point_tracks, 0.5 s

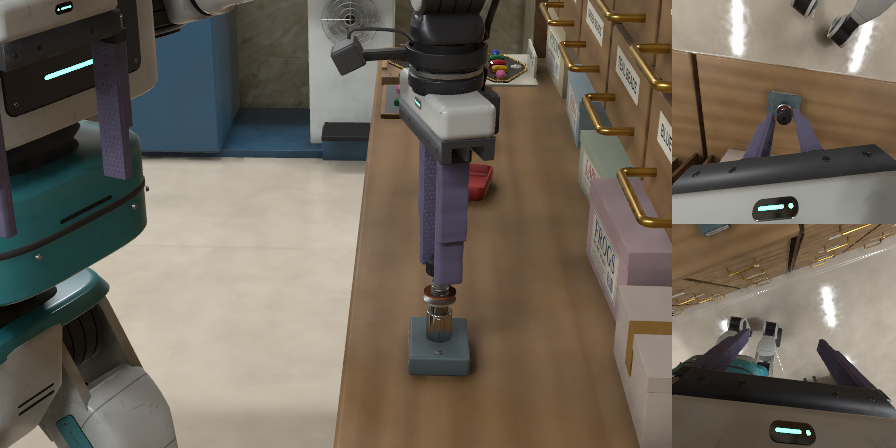R -223 -28 912, 1 92 40, -49 35 -79, 128. L 96 33 1023, 1 92 40, -22 -39 90, 35. Camera 1400, -1 -92 -40
0: (43.7, 44.4, 0.864)
1: (119.6, 160.7, 0.971)
2: (-5.8, 221.0, 0.853)
10: (443.2, 134.7, 0.975)
11: (430.9, 246.9, 1.048)
12: (448.9, 272.1, 0.999)

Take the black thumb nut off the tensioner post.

0: (43.8, 44.7, 0.864)
1: (119.6, 160.9, 0.971)
2: (-5.7, 221.3, 0.853)
10: (443.5, 134.8, 0.975)
11: (461.1, 251.0, 1.039)
12: (418.1, 268.1, 1.007)
